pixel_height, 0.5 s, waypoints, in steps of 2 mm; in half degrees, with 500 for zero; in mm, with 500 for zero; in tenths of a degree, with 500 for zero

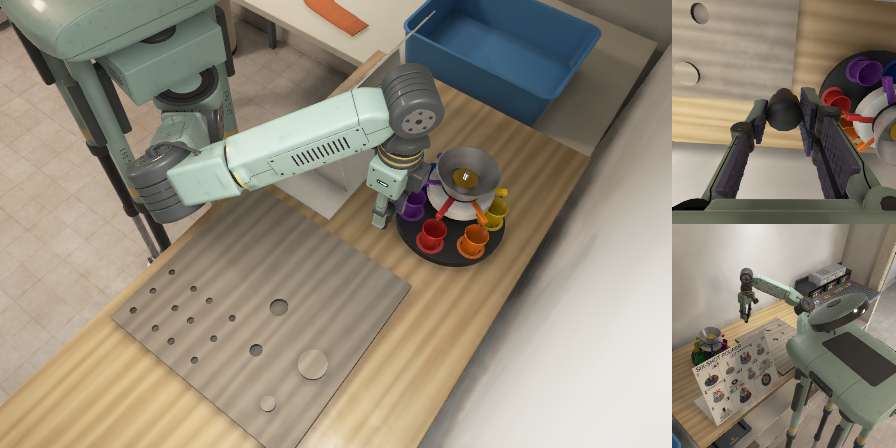R 109 707 468, -1 100 0, 54 1 84, 32. Base. Camera 1826, 3 85 53, 100 -4 0

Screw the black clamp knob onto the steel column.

R467153564500452498492 B500500500
